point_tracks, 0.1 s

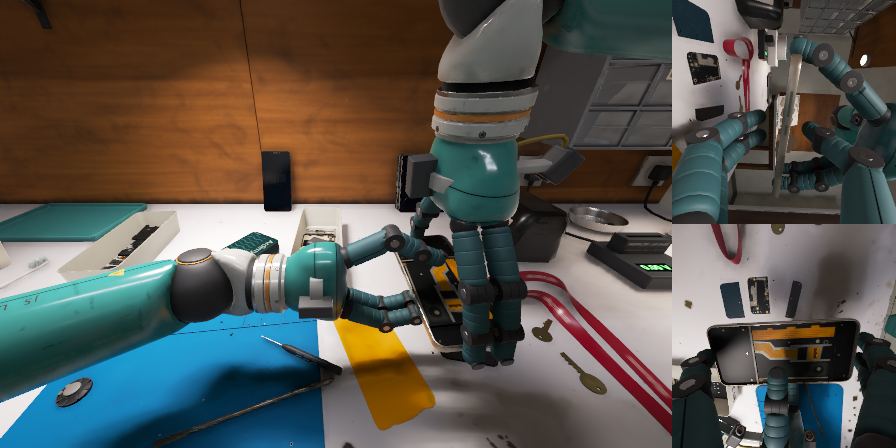R 113 55 261, 9 83 55, 7 55 -83, 126, tips 0 -81 142, 12 80 143, -12 81 143. L 96 59 267, 100 -1 5, 1 -88 -48, 39, tips 0 29 145, 12 -28 146, -12 -28 147. Base. Head -1 29. Camera 1048, 0 -88 -48
0: (466.1, 166.2, 0.195)
1: (418.2, 234.5, 0.322)
2: (482.3, 340.8, 0.200)
3: (0.000, -0.081, 0.142)
4: (0.012, 0.080, 0.143)
5: (-0.012, 0.081, 0.143)
10: (312.3, 281.1, 0.261)
11: (429.9, 255.9, 0.253)
12: (419.5, 298.5, 0.281)
13: (0.000, 0.029, 0.145)
14: (0.012, -0.028, 0.146)
15: (-0.012, -0.028, 0.147)
base: (0.000, 0.000, 0.000)
head: (-0.010, 0.498)

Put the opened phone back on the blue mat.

0: (466.1, 165.4, 0.195)
1: (418.2, 234.1, 0.322)
2: (482.2, 340.1, 0.200)
3: (0.000, -0.070, 0.147)
4: (0.012, 0.072, 0.147)
5: (-0.012, 0.073, 0.146)
10: (306.6, 281.1, 0.261)
11: (424.0, 255.7, 0.253)
12: (414.2, 298.6, 0.282)
13: (0.000, 0.028, 0.145)
14: (0.012, -0.028, 0.147)
15: (-0.012, -0.027, 0.146)
head: (-0.010, 0.495)
